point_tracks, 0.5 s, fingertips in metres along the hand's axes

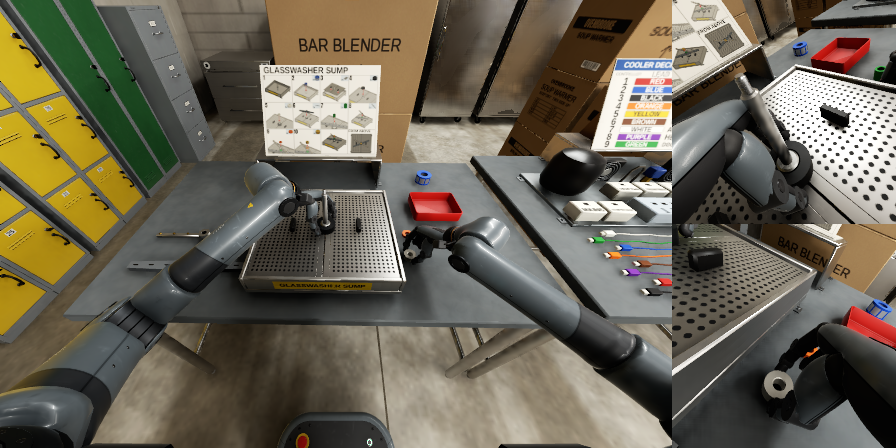R 227 89 670, -30 70 64, -15 -70 70, 17, tips 16 24 123, 25 69 125, 6 45 64, -14 43 56. L -34 -5 648, 29 77 57, -44 64 -63, 63, tips 17 -7 124, 27 -86 125, 6 -87 125, -13 -40 67. Base. Head 0 45. Camera 554, 0 -71 -71
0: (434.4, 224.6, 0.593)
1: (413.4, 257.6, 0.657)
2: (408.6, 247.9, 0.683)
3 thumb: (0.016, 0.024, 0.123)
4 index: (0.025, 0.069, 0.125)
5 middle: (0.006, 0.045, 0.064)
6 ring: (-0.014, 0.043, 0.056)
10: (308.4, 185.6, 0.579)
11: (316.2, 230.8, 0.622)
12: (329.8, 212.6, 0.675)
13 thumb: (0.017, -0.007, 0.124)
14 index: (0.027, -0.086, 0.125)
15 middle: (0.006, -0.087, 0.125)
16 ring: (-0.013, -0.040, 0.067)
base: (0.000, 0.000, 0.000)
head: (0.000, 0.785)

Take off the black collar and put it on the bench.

0: (433.5, 225.6, 0.596)
1: (411.6, 256.3, 0.666)
2: (408.8, 250.5, 0.681)
3 thumb: (0.018, 0.032, 0.122)
4 index: (0.025, 0.061, 0.123)
5 middle: (0.006, 0.044, 0.064)
6 ring: (-0.013, 0.043, 0.057)
10: (308.6, 185.8, 0.580)
11: (316.9, 230.3, 0.625)
12: (329.6, 213.2, 0.674)
13 thumb: (0.017, -0.012, 0.124)
14 index: (0.027, -0.082, 0.125)
15 middle: (0.006, -0.082, 0.125)
16 ring: (-0.013, -0.040, 0.066)
head: (0.002, 0.784)
